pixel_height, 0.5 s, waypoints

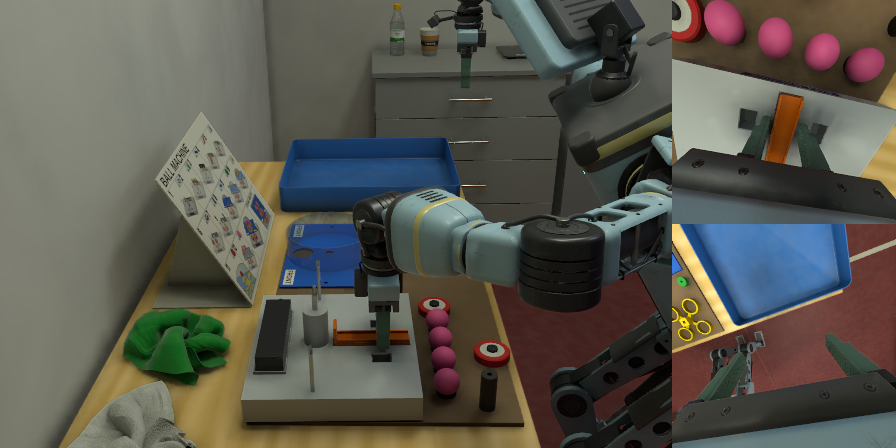R 308 434 1761, 0 100 0, 16 0 99, 110. L 57 662 984, 0 100 -1, -2 -1 -100, 38. Base. Camera 728, -1 42 91, 100 3 0

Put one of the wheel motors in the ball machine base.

R464076294 L381326076501500500497 B500500500
